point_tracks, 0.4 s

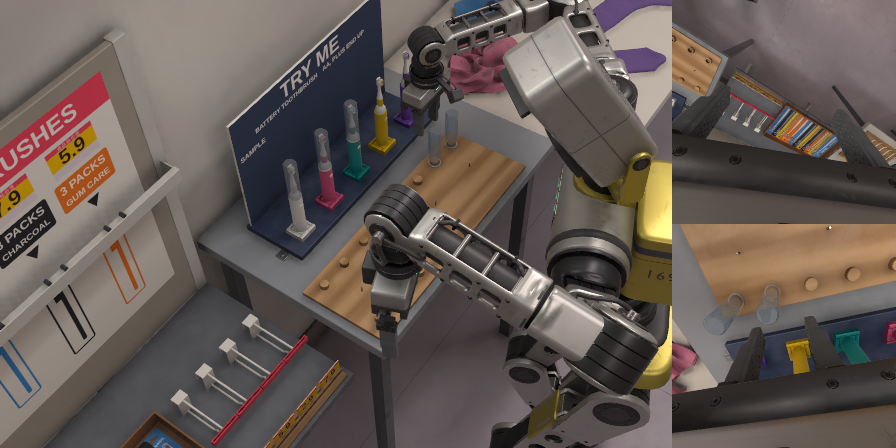R 192 -217 1921, 7 63 77, -60 65 -47, 44. L 88 122 1233, 8 63 77, -27 76 -59, 110. Base. Camera 1514, -8 -63 -77
0: (425.4, 78.9, 1.828)
1: (433.5, 112.4, 1.936)
2: (416.8, 130.3, 1.906)
10: (397.1, 259.6, 1.140)
11: (388.3, 352.1, 1.195)
12: (409.7, 274.1, 1.272)
base: (0.000, 0.000, 0.000)

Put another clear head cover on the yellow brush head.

0: (434.6, 79.8, 1.842)
1: (442.3, 113.1, 1.950)
2: (425.9, 130.9, 1.920)
10: (396.9, 259.7, 1.140)
11: (388.0, 352.3, 1.195)
12: (409.5, 274.2, 1.272)
